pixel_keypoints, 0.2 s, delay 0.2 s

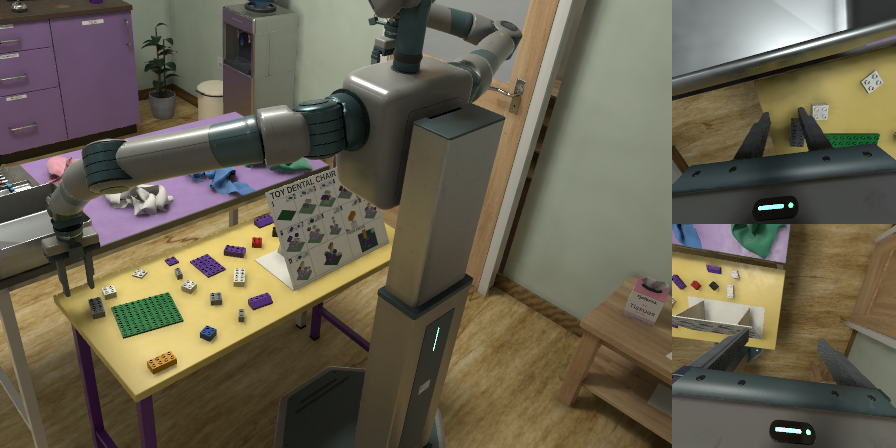R 166 -444 1963, -9 84 54, 72 -32 62, 128. L -693 170 1626, -9 84 54, 78 -28 57, 52. Base. Camera 1134, 9 -84 -54

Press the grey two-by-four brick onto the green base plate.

R555241500 L247543492264592490240602494 B500500500
